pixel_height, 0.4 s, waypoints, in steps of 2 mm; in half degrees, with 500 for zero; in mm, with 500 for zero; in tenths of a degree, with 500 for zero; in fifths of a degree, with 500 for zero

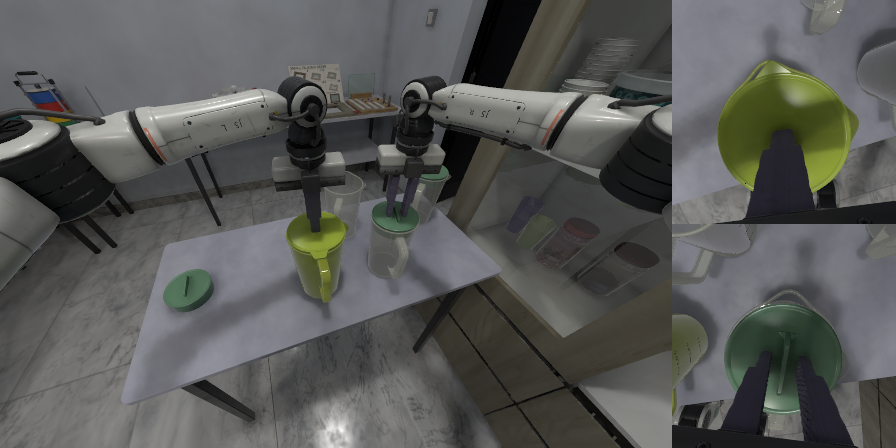R 155 363 443, 0 100 1, 100 0 3, 27. L -48 354 377, 1 100 2, 99 -2 16, 0. Base. Head 0 43. Camera 1349, 0 68 73, 100 0 0

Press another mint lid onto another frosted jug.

R397200509502501500537 L310219507499496500530
